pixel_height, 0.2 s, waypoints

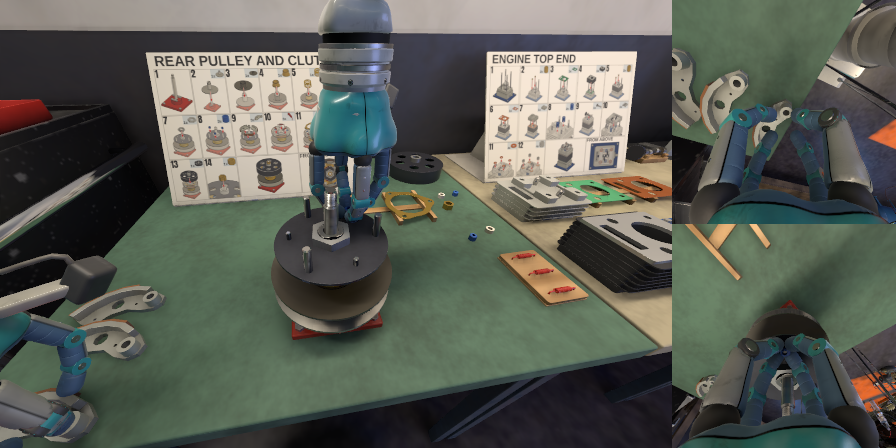R 15 152 227, 0 100 0, 24 0 -97, 7, tips 0 -10 123, 11 0 123, 0 11 123, -10 0 123. L -236 226 46, 1 100 -2, 98 -1 -21, 26, tips 0 19 123, 20 0 123, 0 -20 123, -19 0 123. Base. Head -9 38. Camera 271, 0 62 79, 100 0 0

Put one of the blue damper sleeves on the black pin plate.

R347207119500500500493t500500500i499500500m500499499r501500500 L034413045500500500501t500500500i500500500m500500500r500500500 B500500500
